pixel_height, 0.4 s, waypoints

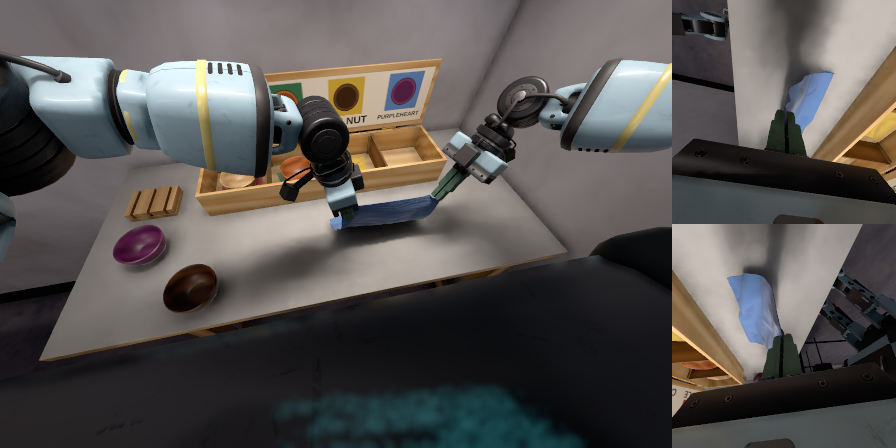R 238 384 349, -46 85 -25, 47 0 -88, 2. L 26 387 296, 24 97 4, -19 0 98, 2. Base. Head -12 55. Camera 550, 0 82 57, 100 0 0

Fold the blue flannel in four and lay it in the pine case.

R441218126500500500498 L350238123500500500498 B500500500
